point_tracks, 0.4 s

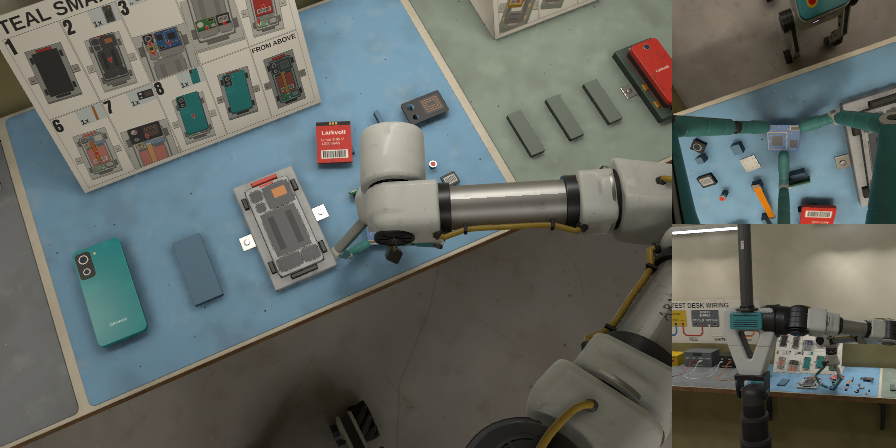R 70 26 1062, 1 35 93, -91 -39 16, 43, tips 0 -27 166, 25 14 167, -25 14 167. Base. Camera 993, -1 -36 -93
0: (383.1, 211.5, 0.950)
1: (396.9, 246.8, 1.057)
2: (360.8, 231.6, 1.067)
3: (0.000, -0.027, 0.166)
4: (0.025, 0.014, 0.167)
5: (-0.025, 0.014, 0.167)
base: (0.000, 0.000, 0.000)

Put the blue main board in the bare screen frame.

0: (372.7, 201.3, 0.933)
1: (383.7, 236.2, 1.041)
2: (355.2, 225.3, 1.048)
3: (0.000, -0.025, 0.166)
4: (0.021, 0.013, 0.166)
5: (-0.021, 0.012, 0.166)
